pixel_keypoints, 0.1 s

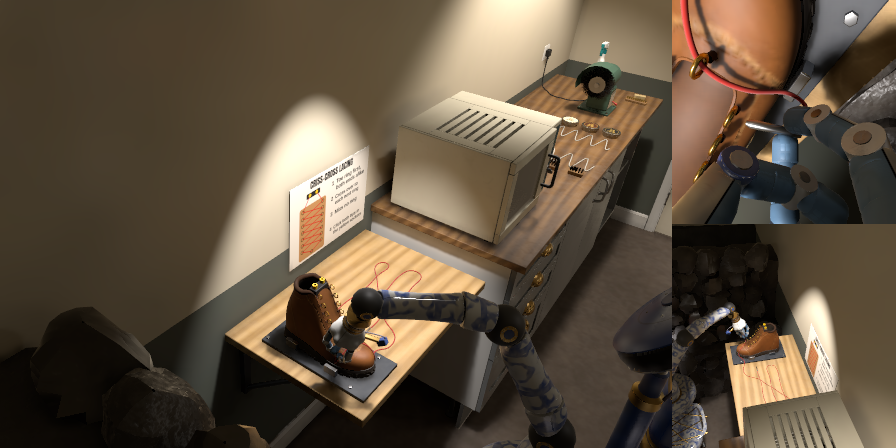R 1 334 1563, -28 60 75, -63 47 -61, 14, tips 0 28 99, 14 0 147, -3 3 144. Base. Camera 2038, 5 -84 -54

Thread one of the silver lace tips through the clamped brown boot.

R513655501501684498497690503t500500500i491498496m509500496 B500500500
